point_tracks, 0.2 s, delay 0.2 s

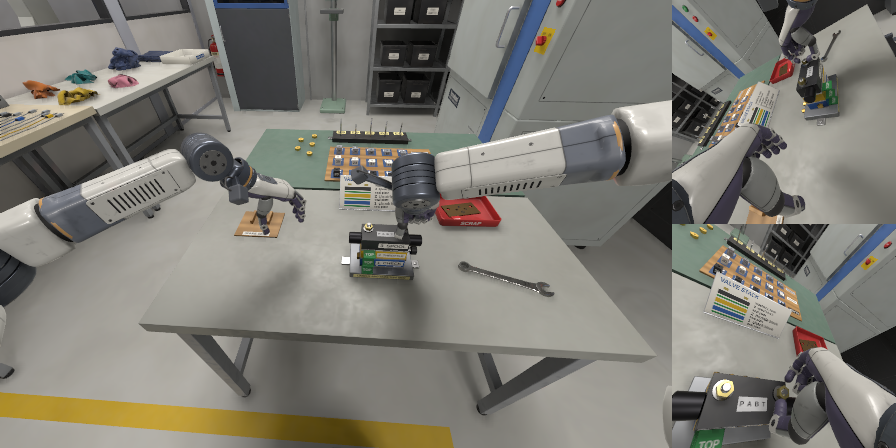R 159 11 591, 1 73 68, 48 -60 64, 15, tips 17 26 106, 17 68 108, 6 44 73, -10 41 64, -22 40 58. L -125 -3 597, 1 73 68, -85 36 -38, 71, tips 15 -4 125, 21 -89 126, 4 -89 126, -12 -90 122, -28 -92 108. Base. Head -2 43. Camera 533, 0 -73 -68
0: (412.9, 185.2, 0.510)
1: (400.2, 232.2, 0.580)
2: (404.7, 223.2, 0.603)
3: (0.017, 0.026, 0.106)
4: (0.017, 0.068, 0.108)
5: (0.006, 0.044, 0.073)
6: (-0.010, 0.041, 0.064)
7: (-0.022, 0.040, 0.058)
10: (273.8, 178.8, 0.515)
11: (264.2, 228.8, 0.579)
12: (299.7, 215.0, 0.614)
13: (0.015, -0.004, 0.125)
14: (0.021, -0.089, 0.126)
15: (0.004, -0.089, 0.126)
16: (-0.012, -0.090, 0.122)
17: (-0.028, -0.092, 0.108)
base: (0.000, 0.000, 0.000)
head: (-0.043, 0.749)

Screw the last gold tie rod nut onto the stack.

0: (412.7, 184.9, 0.511)
1: (406.0, 232.2, 0.581)
2: (398.6, 222.7, 0.604)
3: (0.017, 0.026, 0.107)
5: (0.006, 0.043, 0.074)
6: (-0.010, 0.040, 0.066)
7: (-0.021, 0.040, 0.059)
10: (273.9, 178.9, 0.515)
11: (264.2, 228.8, 0.580)
12: (299.8, 215.0, 0.614)
13: (0.015, -0.003, 0.125)
15: (0.004, -0.090, 0.126)
